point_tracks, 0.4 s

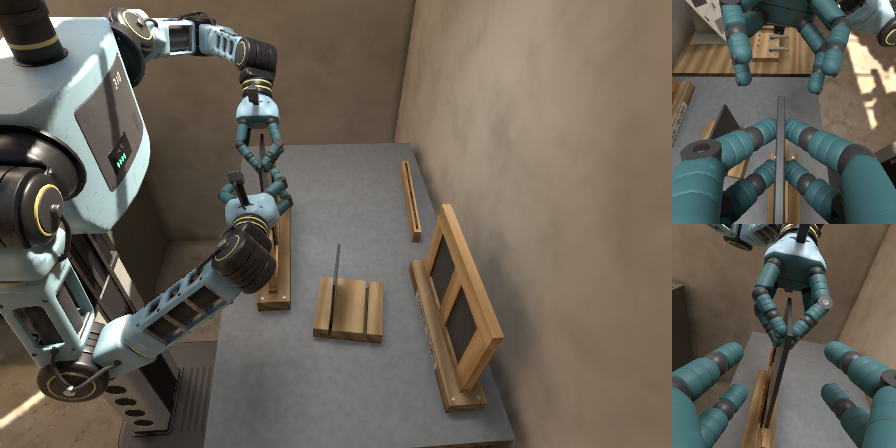R -144 -68 754, -7 -55 83, 98 -20 -5, 59, tips 19 -38 131, 19 38 131, -19 38 131, -19 -38 131. L -151 -119 817, 5 100 -8, -100 5 -7, 0, tips 18 5 130, 19 -10 130, -19 -10 130, -19 6 130. Base. Camera 880, 3 -70 -71
0: (250.5, 222.0, 0.655)
1: (236.0, 190.5, 0.756)
2: (277.7, 181.6, 0.753)
3: (0.019, -0.038, 0.131)
4: (0.019, 0.038, 0.131)
5: (-0.019, 0.038, 0.131)
6: (-0.019, -0.038, 0.131)
10: (256.9, 104.6, 0.826)
11: (254.2, 163.3, 0.816)
12: (264.3, 162.9, 0.817)
13: (0.018, 0.005, 0.130)
14: (0.019, -0.010, 0.130)
15: (-0.019, -0.010, 0.130)
16: (-0.019, 0.006, 0.130)
base: (0.000, 0.000, 0.000)

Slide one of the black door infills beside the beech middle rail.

0: (250.5, 221.9, 0.655)
1: (235.9, 190.5, 0.756)
2: (277.7, 181.5, 0.753)
10: (257.4, 108.2, 0.832)
11: (254.7, 166.6, 0.822)
12: (264.8, 166.2, 0.824)
13: (0.018, -0.018, 0.116)
14: (0.019, 0.029, 0.098)
15: (-0.019, 0.030, 0.097)
16: (-0.019, -0.031, 0.100)
